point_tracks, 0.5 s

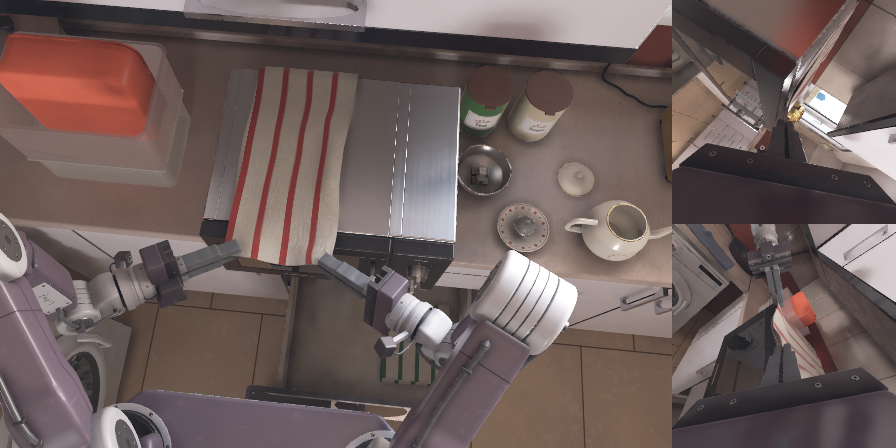R -15 69 943, -79 -48 39, 3 -66 -75, 2. L -178 45 952, 88 -33 34, 4 -66 -75, 3. Camera 2122, 0 -32 -95
0: (384.1, 300.6, 0.896)
1: (326.3, 267.1, 0.951)
2: (326.5, 259.2, 0.934)
10: (162.9, 274.1, 0.911)
11: (230.9, 244.9, 0.943)
12: (232.2, 253.2, 0.961)

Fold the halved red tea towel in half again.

0: (397.3, 293.4, 0.780)
1: (326.7, 267.6, 0.838)
2: (327.0, 257.3, 0.827)
10: (133.4, 266.7, 0.796)
11: (215.2, 244.4, 0.836)
12: (215.9, 254.8, 0.847)
